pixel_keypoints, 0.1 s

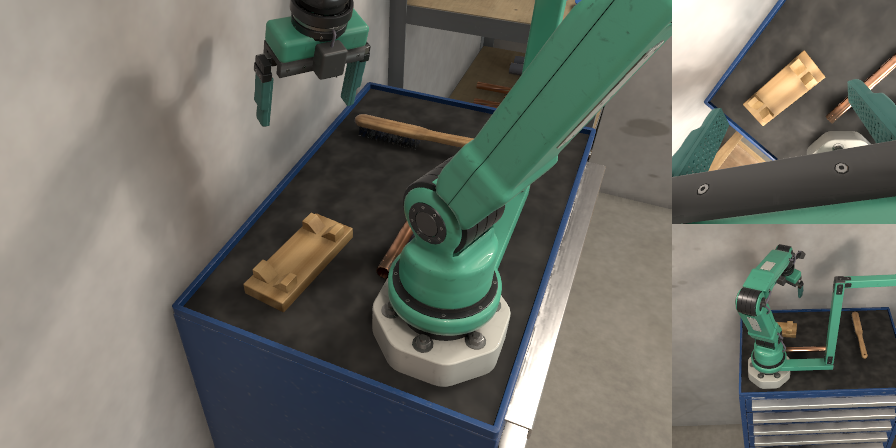R -37 -153 804, -15 61 78, 88 -29 39, 110. Camera 667, -3 -75 -66

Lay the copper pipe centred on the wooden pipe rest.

R509231569457351578550339540
